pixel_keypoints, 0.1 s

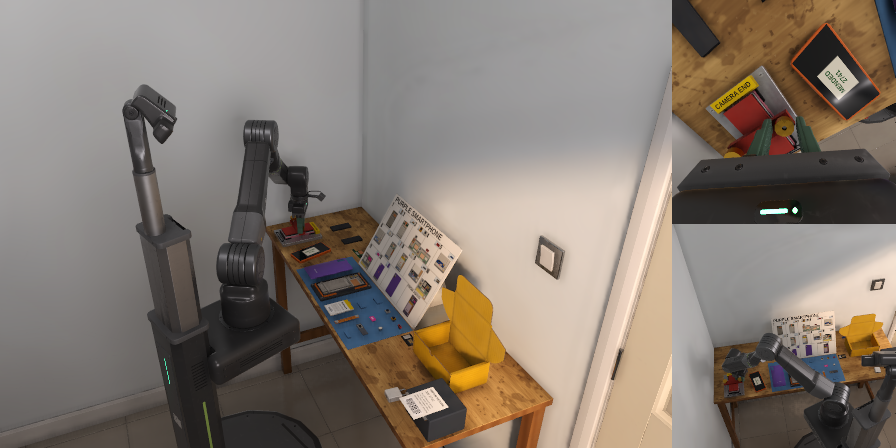R -138 15 2292, 1 87 49, -10 48 -87, 34. Base. Camera 1195, -1 -87 -49

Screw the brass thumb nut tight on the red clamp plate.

R463464500463501497465507503
